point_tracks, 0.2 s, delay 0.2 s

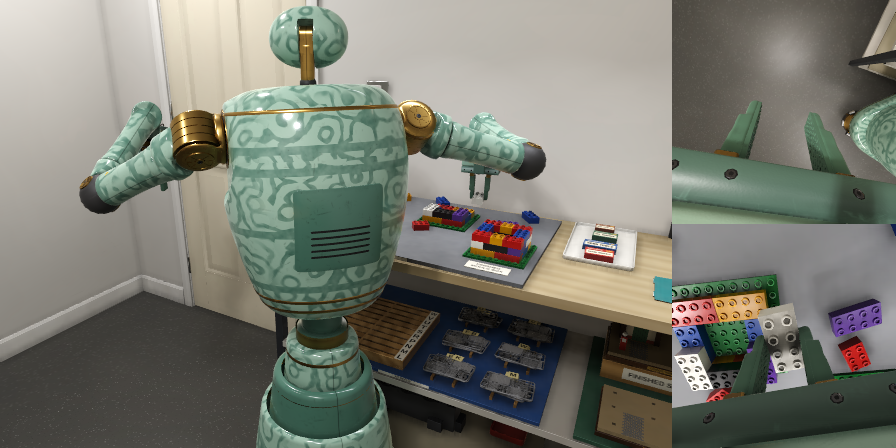R 445 -90 1591, 1 94 33, 91 13 -40, 30. L -528 -118 1501, -7 82 57, 90 29 -32, 45. Base. Camera 571, -1 -94 -35
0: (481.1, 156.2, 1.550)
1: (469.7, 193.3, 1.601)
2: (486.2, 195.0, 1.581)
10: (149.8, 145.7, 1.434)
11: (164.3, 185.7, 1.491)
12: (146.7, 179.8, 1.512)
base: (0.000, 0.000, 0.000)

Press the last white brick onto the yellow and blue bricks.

0: (469.6, 159.1, 1.575)
1: (463.4, 195.8, 1.622)
2: (469.6, 196.7, 1.612)
10: (149.7, 145.7, 1.433)
11: (164.2, 185.7, 1.491)
12: (146.6, 179.8, 1.512)
